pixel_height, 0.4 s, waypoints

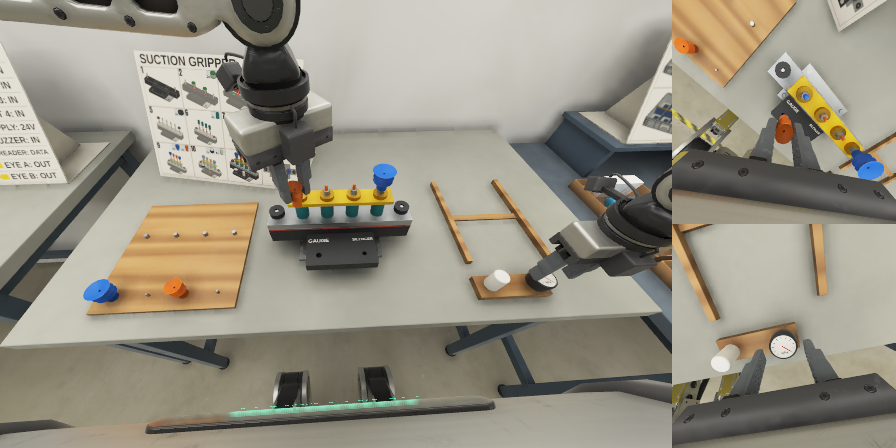R 390 367 178, 0 100 0, 100 0 5, 53. L -62 236 249, -1 100 0, 81 1 59, 22. Base. Head -3 52. Camera 425, 0 79 61, 100 0 0

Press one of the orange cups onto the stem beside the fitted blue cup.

R555271059500500500500 L343160213501474499497 B500500500 E500500
